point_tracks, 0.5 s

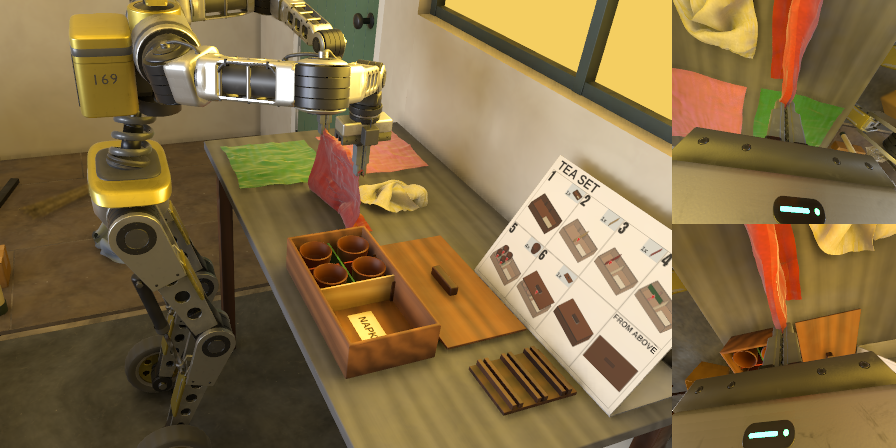R 51 -119 1368, -6 84 53, 93 -15 34, 2. L -30 -234 1539, -7 84 54, -93 14 -34, 2. Base. Camera 803, 7 -84 -53
0: (363.5, 116.9, 1.304)
1: (354.0, 169.0, 1.364)
2: (363.3, 167.8, 1.372)
10: (325.6, 80.1, 1.474)
11: (318.6, 127.8, 1.535)
12: (327.0, 127.0, 1.542)
base: (0.000, 0.000, 0.000)

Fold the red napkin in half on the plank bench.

0: (342.7, 137.4, 1.311)
1: (334.6, 188.3, 1.372)
2: (343.1, 187.2, 1.379)
10: (307.8, 98.9, 1.484)
11: (301.8, 145.5, 1.545)
12: (309.5, 144.7, 1.551)
